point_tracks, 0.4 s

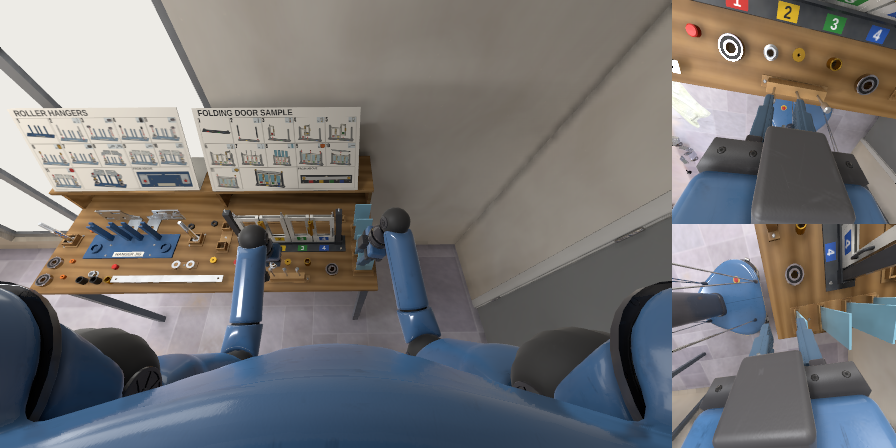R 84 108 805, -31 51 80, -1 -85 53, 36. L -225 135 860, 0 43 90, 100 -1 0, 30. Base. Head 0 58. Camera 956, 0 -53 -85
0: (376.4, 238.9, 0.708)
1: (360.9, 263.1, 0.790)
2: (359.8, 247.8, 0.819)
10: (262.7, 249.8, 0.752)
11: (278.8, 261.0, 0.860)
12: (264.8, 261.2, 0.859)
base: (0.000, 0.000, 0.000)
head: (-0.001, 1.012)

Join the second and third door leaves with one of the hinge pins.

0: (375.7, 238.8, 0.708)
1: (360.3, 263.0, 0.790)
2: (359.2, 247.7, 0.819)
10: (262.0, 249.8, 0.752)
11: (278.3, 261.0, 0.860)
12: (264.3, 261.2, 0.860)
base: (-0.007, -0.029, 0.000)
